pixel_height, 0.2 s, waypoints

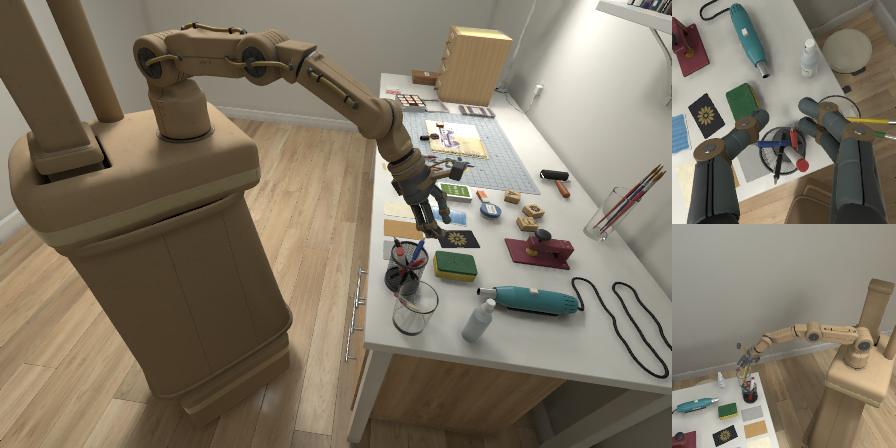R 222 384 447, 61 76 -22, -48 14 -86, 24, tips 0 -20 122, 10 19 123, -10 19 123. Camera 609, 4 66 75, 100 -7 0

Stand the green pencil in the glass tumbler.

R441225220495494501501t500500500i500500500m500500500
